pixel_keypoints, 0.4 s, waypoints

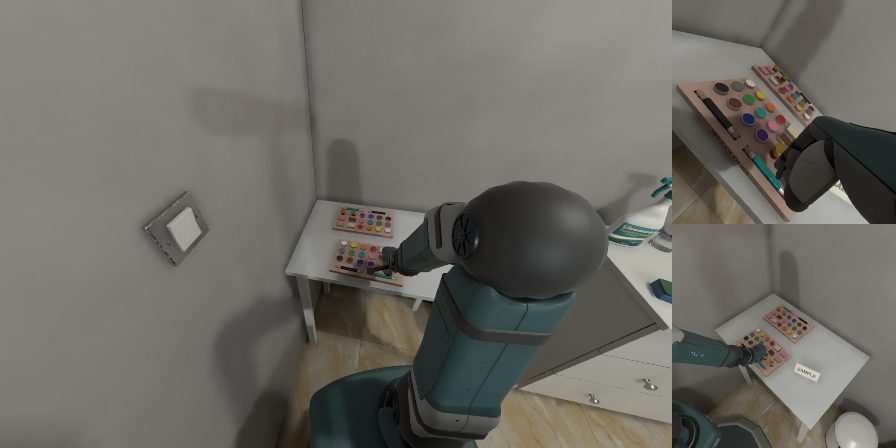R 169 161 767, 0 73 69, 8 -68 73, 0, tips 21 44 80, 16 54 126, 7 43 75. Base. Camera 686, 0 -73 -68

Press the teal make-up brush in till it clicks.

R552545535547581531547574530t500499501i501492498m500500500 B500500500
